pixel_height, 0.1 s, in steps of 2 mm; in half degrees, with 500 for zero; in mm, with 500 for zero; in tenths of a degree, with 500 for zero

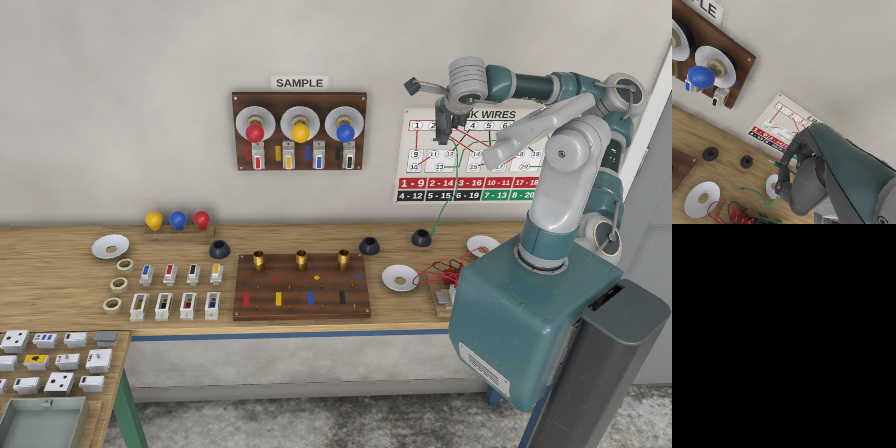R 255 671 1141, 0 100 0, 6 0 100, 0, tips 17 38 107, 19 52 109, 7 46 62, -10 44 55, -22 43 50. Base. Camera 1916, 2 63 78, 100 -3 0

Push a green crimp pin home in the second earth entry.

R442140623500500501500t503515491i503485489m500500499r500500500l500500500 B484476492
